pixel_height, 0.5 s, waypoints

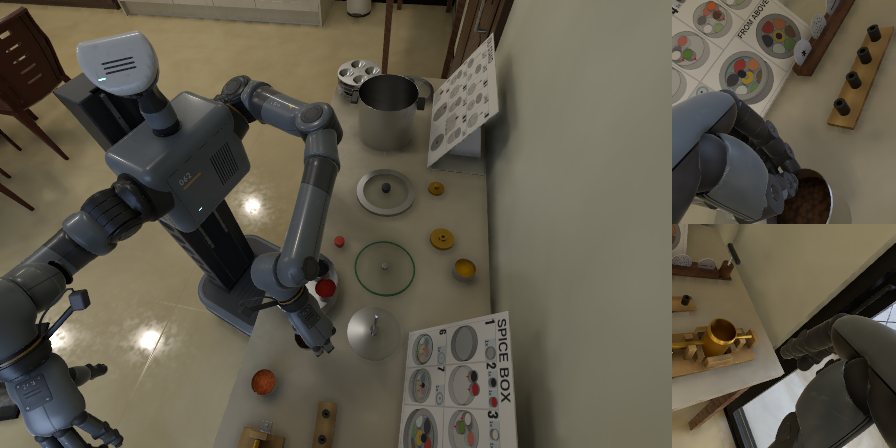R -402 589 48, 0 100 1, 45 0 -89, 96, tips 17 -13 122, 29 106 123, 6 107 125, -18 107 121. L -85 779 188, 0 100 -1, -70 1 71, 0, tips 17 -45 120, 24 -56 124, 6 -54 122, -14 -43 57. Base. Camera 898, -4 84 55, 100 5 0

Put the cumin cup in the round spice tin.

R102405308t500500500 L297300130500456499500t505473485i498518492m500513493r500500500 B500500500
